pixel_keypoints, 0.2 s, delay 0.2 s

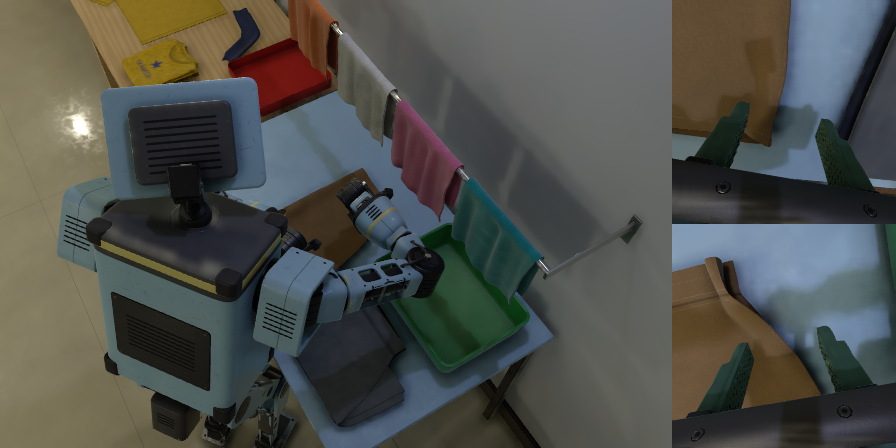R 108 -1 1976, 30 37 88, 51 72 -47, 59. L -109 182 1860, 5 61 79, 50 67 -55, 61. Base. Camera 1730, -1 -55 -84

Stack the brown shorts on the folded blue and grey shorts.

R521448509526455509542486507 L430549492443605489429570493 B500500500
